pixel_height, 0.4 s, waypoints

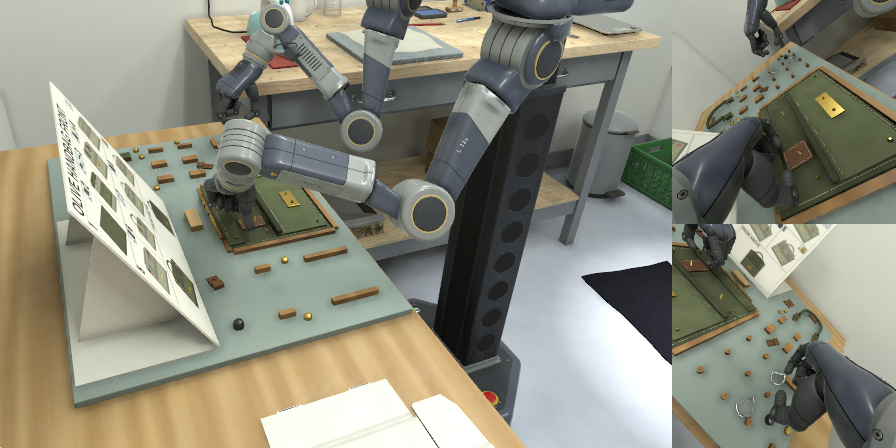R -195 567 1259, 0 100 0, -78 0 -63, 15, tips 17 26 107, 18 68 108, 6 44 74, -10 40 67, -21 39 60. L -146 609 930, 6 100 4, 42 1 -91, 23, tips 17 -21 106, 17 -73 108, 6 -44 74, -10 -40 66, -21 -39 59. Base. Camera 640, 2 55 84, 100 -4 0

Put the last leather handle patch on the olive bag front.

R238123074500500500501t500500500i501499500m500500500r500500499l500500500 L269227051498452501500t500500500i500501500m500500500r500500500l501501500 B500500500
